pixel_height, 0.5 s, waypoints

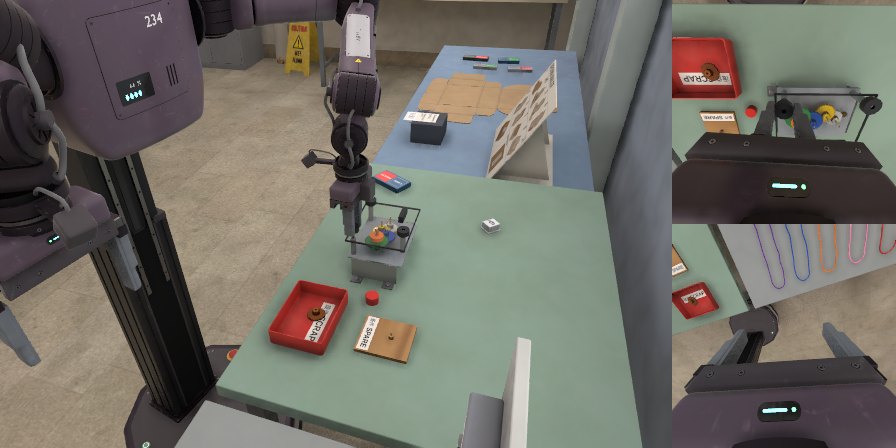R -281 351 358, 0 100 0, -53 0 -85, 110. L 7 588 827, 0 100 0, 42 0 91, 25. Base. Camera 711, -3 58 82, 100 5 0

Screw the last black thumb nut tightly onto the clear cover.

R082311360500500500500 L352228114500500500475 B500500500
